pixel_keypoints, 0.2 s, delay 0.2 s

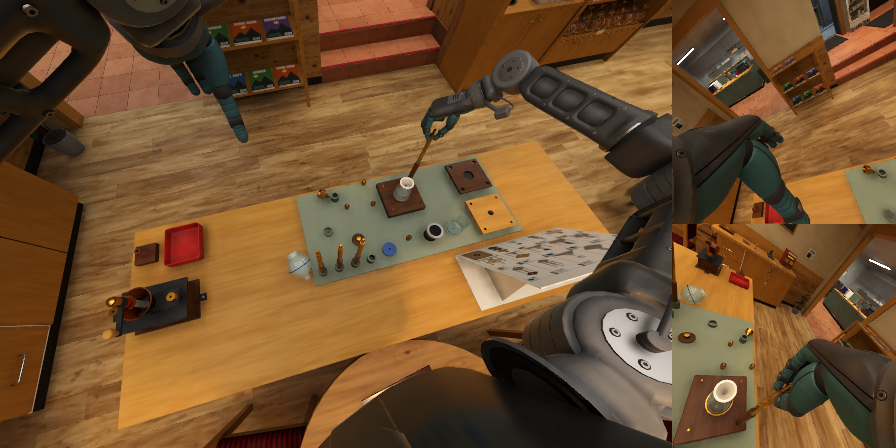R 293 -268 679, 1 40 92, -95 -27 13, 3, tips 15 37 124, 24 55 126, 6 55 125, -10 42 56. L -158 -168 321, 0 39 92, 52 79 -33, 96, tips 15 12 123, 21 -106 124, 4 -106 125, -13 -107 122. Head -31 67. Camera 794, 0 -39 -92

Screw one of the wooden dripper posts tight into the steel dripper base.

R613314499597369498593366500t502515495i498492497m500491496r500500499 L332158500
